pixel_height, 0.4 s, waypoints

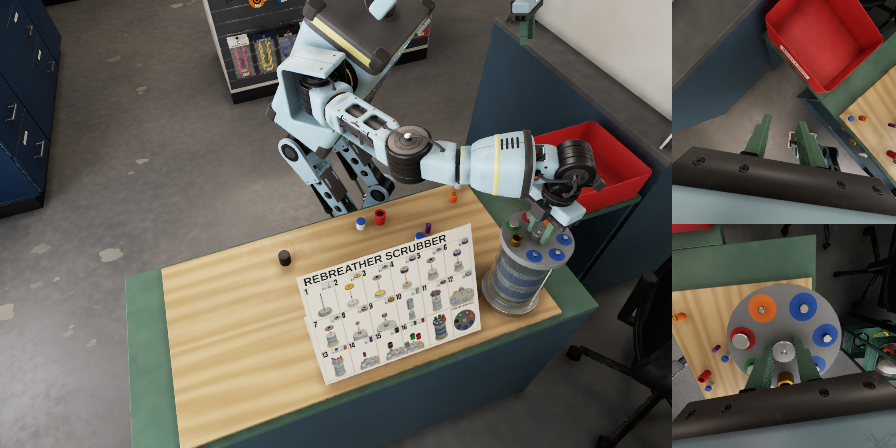R 419 802 602, 1 100 0, 45 -1 -89, 29. L 543 710 1267, 20 97 -16, -60 0 -80, 34. Base. Camera 1084, -4 78 62, 100 5 0

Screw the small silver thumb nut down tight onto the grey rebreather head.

R539231283501602499492 L526037374500501501500 B500500500
